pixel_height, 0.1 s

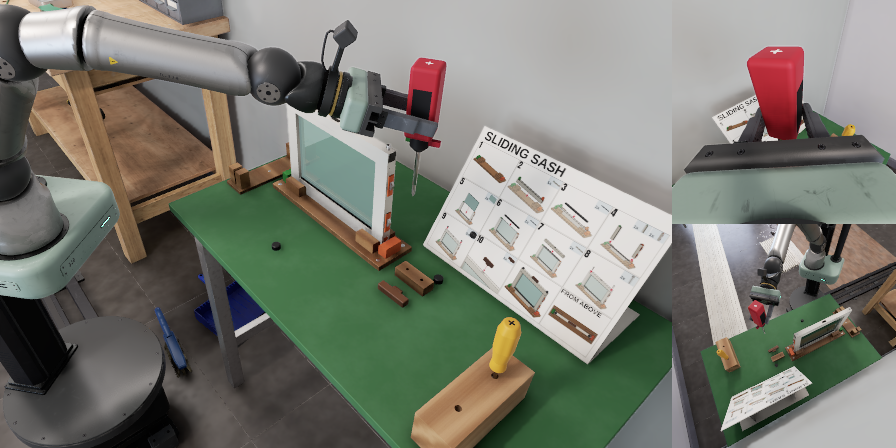R 128 348 665, 96 26 -3, -3 0 -100, 51. Base. Camera 742, 0 63 77, 100 0 0

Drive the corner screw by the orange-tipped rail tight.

R414092407500490500490 B500500500
